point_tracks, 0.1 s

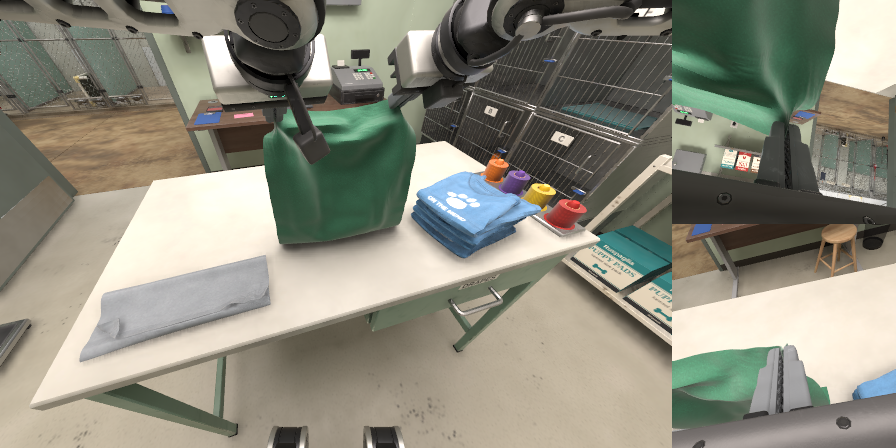R 102 -205 367, -26 -9 96, 95 -22 23, 2. L -90 -160 321, -26 -9 96, -95 22 -24, 2. Base. Head 0 43. Camera 1243, 0 -73 -68
0: (453.1, 50.7, 0.252)
1: (390.9, 98.8, 0.365)
2: (403.0, 97.7, 0.370)
10: (271.2, 60.2, 0.206)
11: (264.5, 112.0, 0.319)
12: (280.3, 110.5, 0.324)
base: (0.000, 0.000, 0.000)
head: (-0.001, 0.749)

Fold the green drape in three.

0: (461.1, 66.3, 0.247)
1: (396.2, 112.4, 0.360)
2: (407.9, 111.0, 0.365)
10: (276.7, 79.7, 0.201)
11: (269.3, 127.6, 0.315)
12: (283.6, 126.0, 0.319)
head: (0.000, 0.747)
